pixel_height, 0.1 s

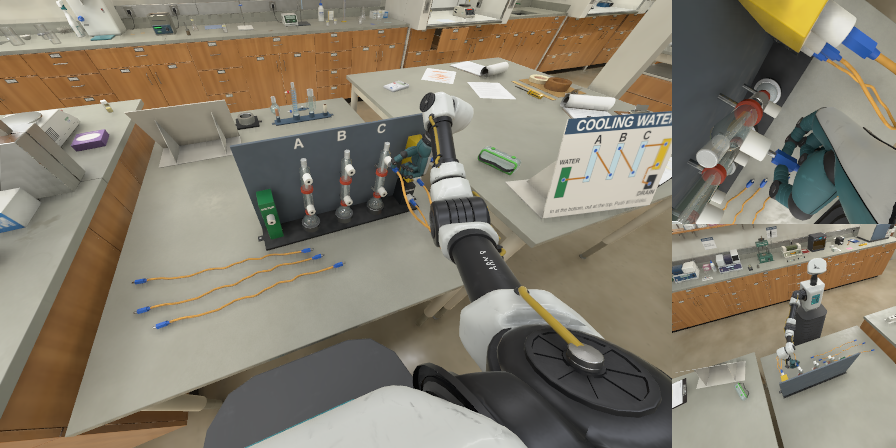R 183 447 598, -86 49 -13, 46 87 19, 3, tips 18 33 107, 19 57 107, 6 45 63, -10 43 56, -22 42 51. Base. Head -19 49. Camera 708, 0 77 64, 100 0 0

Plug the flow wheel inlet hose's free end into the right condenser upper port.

R390169263500500500497t501510495i501491495m500500500r500500500l500500499 B500500500 E500500
